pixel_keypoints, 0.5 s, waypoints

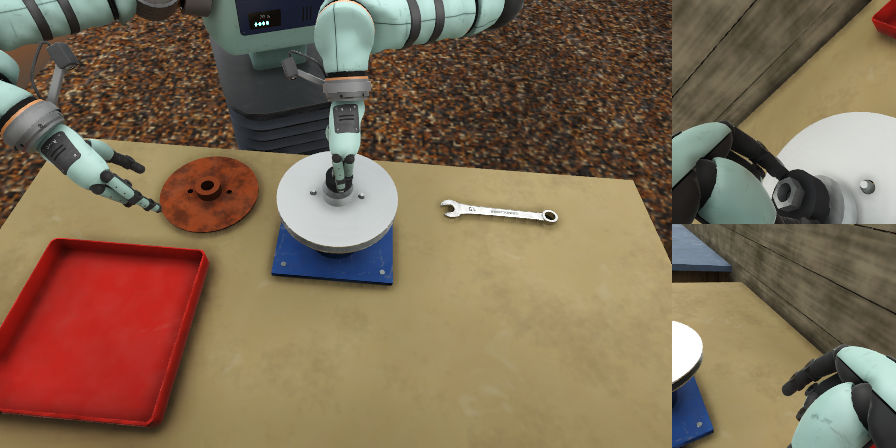R -254 -50 511, 44 25 86, 51 72 -47, 43, tips 12 1 104, 13 78 105, 5 37 62. L 6 -75 596, -2 56 83, -11 -83 55, 21, tips 13 -16 105, 13 -62 106, 5 -38 53. Base. Camera 638, 3 -56 -83

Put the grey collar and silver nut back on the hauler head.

R212386500303417502316469498t500500500i500500500m500500500 L505344514500424505502442519t502479495i503521495m500500500 B500500500
